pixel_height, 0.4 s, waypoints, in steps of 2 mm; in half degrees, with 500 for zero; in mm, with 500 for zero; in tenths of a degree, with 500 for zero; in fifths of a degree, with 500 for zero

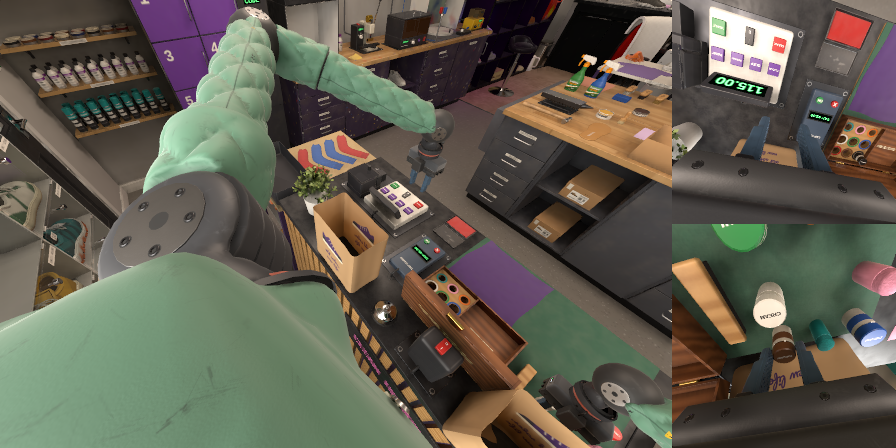R 484 754 16, -28 94 -19, 55 0 -83, 33. L 277 560 640, 0 100 0, 57 0 -82, 40. Base. Head 55 50. Camera 1693, 0 77 64, 100 1 0

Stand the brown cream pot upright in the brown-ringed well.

R539418469500500500494 L417183566 B500500500
